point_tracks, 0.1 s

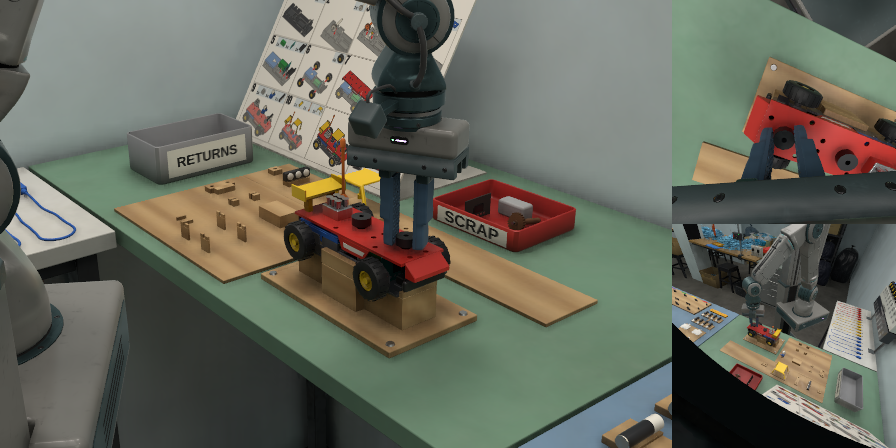R 71 10 948, 1 92 39, -91 -16 38, 20. Base. Camera 476, -1 -92 -39
0: (407.5, 119.2, 0.901)
1: (423.6, 235.8, 0.941)
2: (386.5, 229.5, 0.956)
base: (0.000, 0.000, 0.000)

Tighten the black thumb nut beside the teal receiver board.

0: (408.3, 118.6, 0.902)
1: (411.6, 235.5, 0.941)
2: (399.0, 229.2, 0.956)
